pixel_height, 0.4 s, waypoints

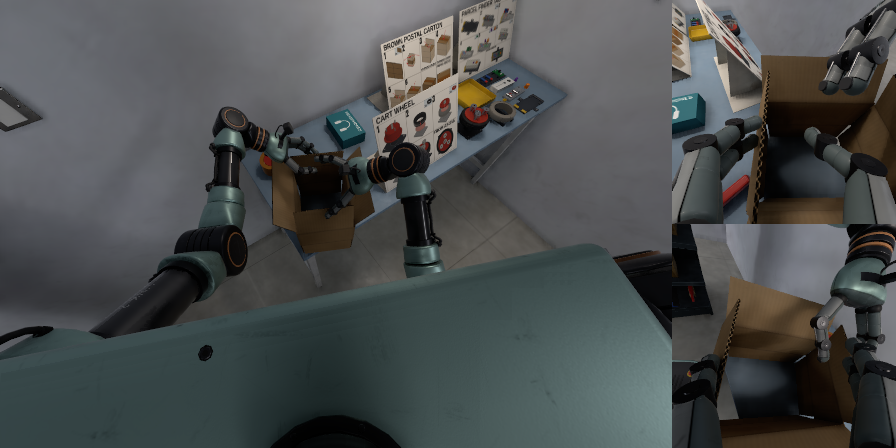R -29 529 367, -78 61 15, -13 -40 91, 126, tips 0 -80 144, 12 74 146, -12 74 147. L -72 556 474, 78 62 8, 9 1 -100, 47, tips 0 31 145, 12 -32 147, -12 -35 147. Base. Camera 814, 0 90 43, 100 0 0

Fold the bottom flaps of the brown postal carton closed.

R329183250493500499500t500507503i500500500m500500500 L307174231499501500496t500500500i500502500m500508499 B500500500
